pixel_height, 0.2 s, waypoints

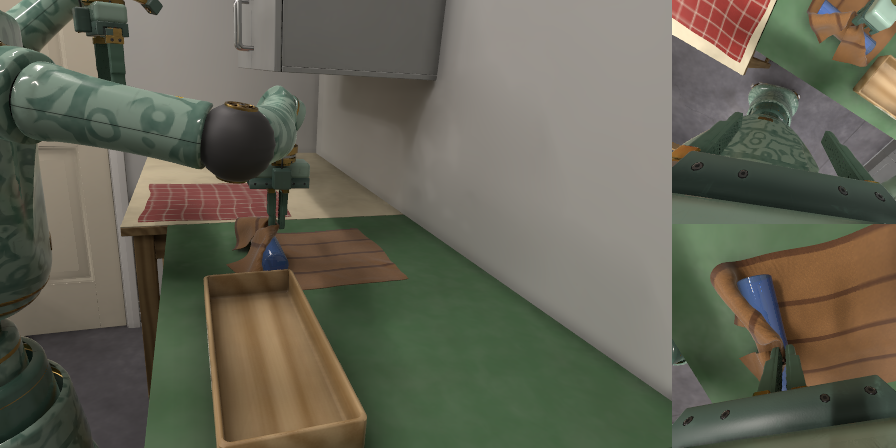R -100 285 831, -2 100 1, 95 1 30, 7. L -384 41 812, 0 100 0, 58 0 -82, 110. Base. Camera 357, 2 32 95, 100 -6 0

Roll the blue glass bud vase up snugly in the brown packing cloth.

R289224066500500499497 L110082316 B500500500
